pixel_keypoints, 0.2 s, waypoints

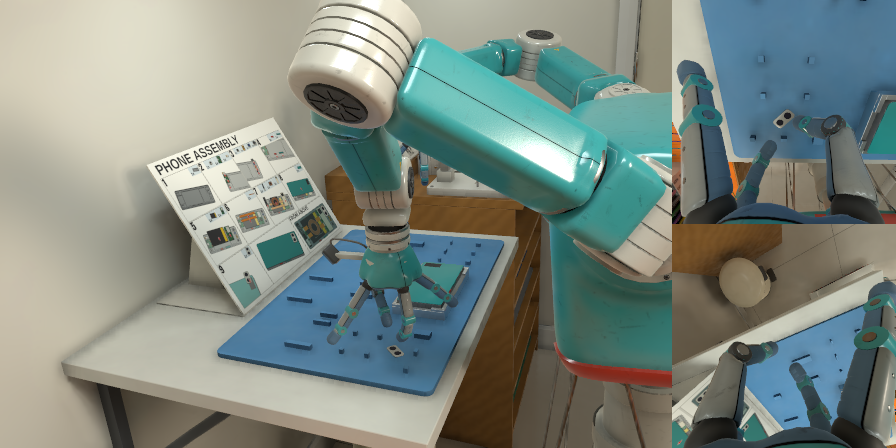R 189 -100 1286, 9 94 33, -9 34 -94, 22, tips 0 -18 123, 96 0 108, 0 18 123, -96 0 109. L 83 146 855, 10 94 34, -37 -28 88, 30, tips 0 22 123, 94 0 111, 0 -21 123, -96 0 108. Base. Camera 480, -9 -94 -33

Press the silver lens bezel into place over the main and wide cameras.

R584346500t500500500i500500500m500499500r500500500 L552550505548652506566677502t500500500i503500497m500500500r501500501 B500500500
